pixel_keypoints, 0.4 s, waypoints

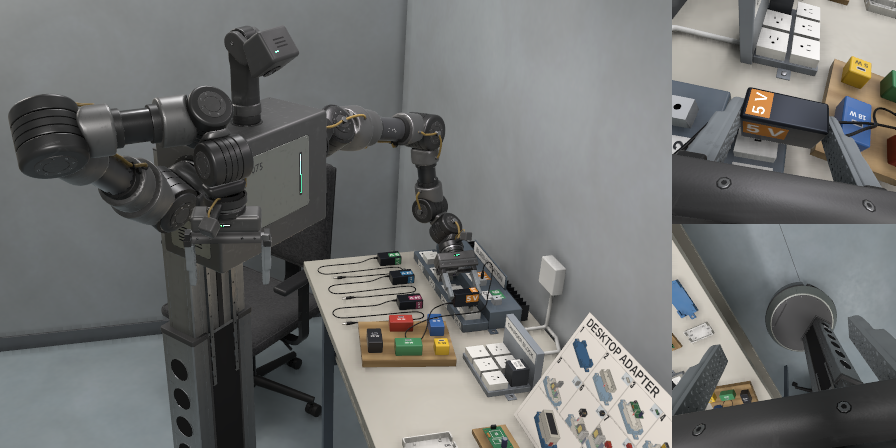R -179 88 1303, -1 90 43, -100 1 -5, 110. L 351 189 2116, 17 84 -52, -98 8 -19, 69. Base. Camera 1179, 1 -90 -43

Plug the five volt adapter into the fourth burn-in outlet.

R390480499432575500355577500 L615547500612606500639601499 B500500499
